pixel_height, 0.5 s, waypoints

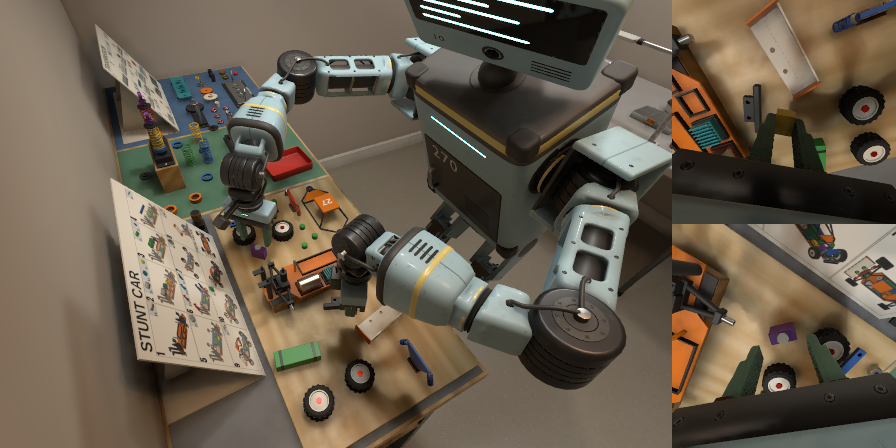R -173 661 561, 0 100 1, -95 -1 30, 54. L 57 649 372, 0 100 0, -8 0 -100, 21. Base. Camera 742, 3 73 68, 100 -4 0

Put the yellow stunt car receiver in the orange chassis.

R255237081 L345260094500438501479 B500500500
